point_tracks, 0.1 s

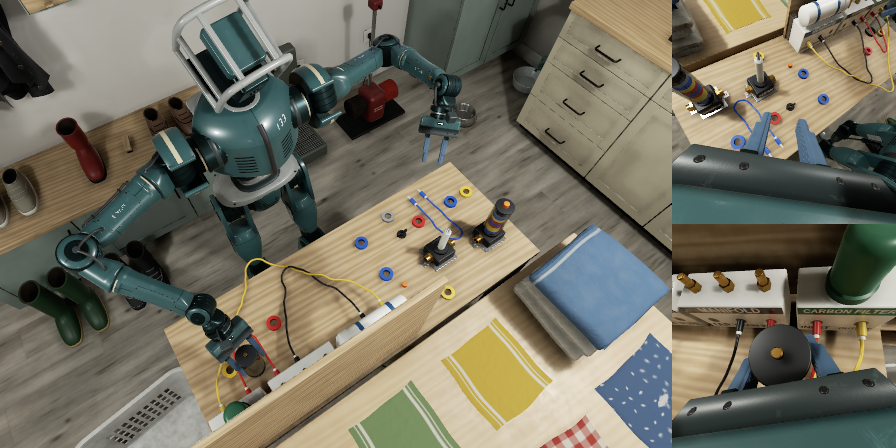R -225 365 1125, 50 75 43, -66 65 -37, 57. L 286 -193 1257, -12 93 35, -98 -17 10, 35. Base. Camera 1264, -1 -50 -87
0: (222.6, 331.6, 1.073)
1: (260.8, 349.4, 1.140)
2: (239.4, 371.9, 1.111)
10: (439.8, 117.0, 1.215)
11: (422.1, 156.7, 1.260)
12: (440.7, 159.5, 1.254)
base: (0.000, 0.000, 0.000)

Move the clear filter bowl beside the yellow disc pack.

0: (222.8, 331.8, 1.075)
1: (260.5, 350.0, 1.141)
2: (240.0, 371.6, 1.113)
10: (439.7, 117.0, 1.215)
11: (422.0, 156.7, 1.261)
12: (440.6, 159.5, 1.255)
